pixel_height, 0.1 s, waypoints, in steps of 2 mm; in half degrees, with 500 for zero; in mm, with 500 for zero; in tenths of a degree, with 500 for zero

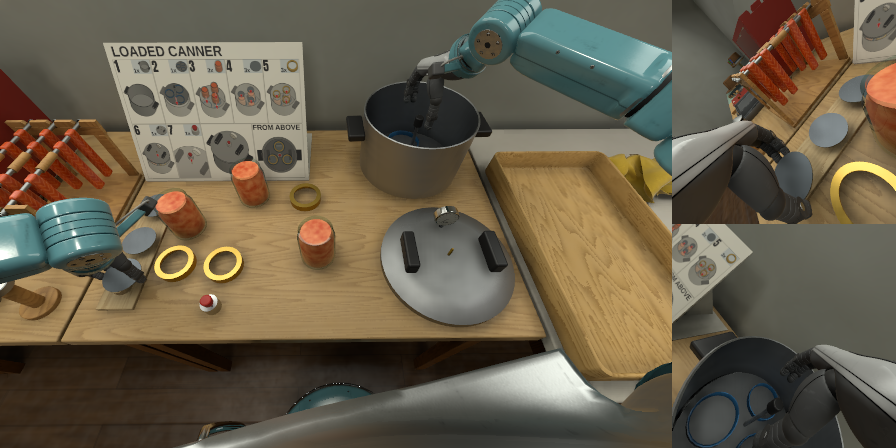R 182 348 543, -6 100 3, -25 -4 97, 80, tips 15 0 124, 24 94 126, 7 94 126. L -402 470 212, 0 100 0, 98 0 -19, 63, tips 15 -7 124, 24 -85 126, 6 -84 126. Base. Camera 1323, 0 82 57, 100 0 0

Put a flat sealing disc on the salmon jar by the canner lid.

R411116495495510518516t500490499i500510499m500510500 L143264435500508500485t500496500i500500500m500501500 B500500500
